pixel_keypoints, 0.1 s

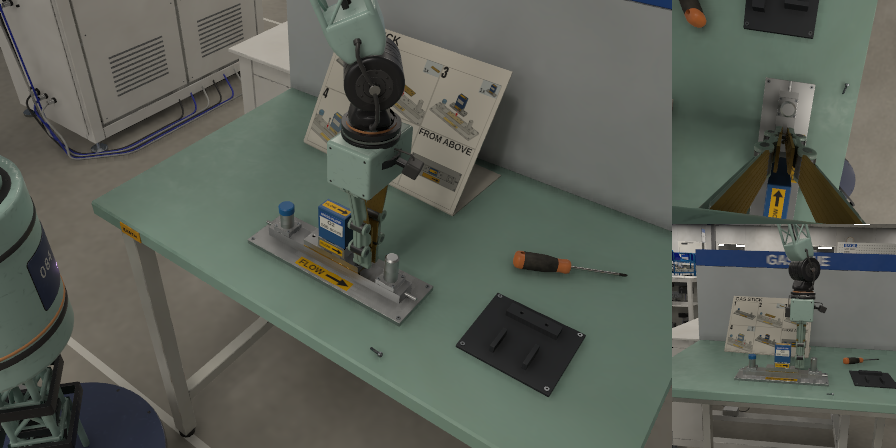R 52 49 1109, 0 77 64, -61 50 -61, 7. Camera 1692, 0 -77 -63

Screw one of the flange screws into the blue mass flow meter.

R531460502532537500525546504
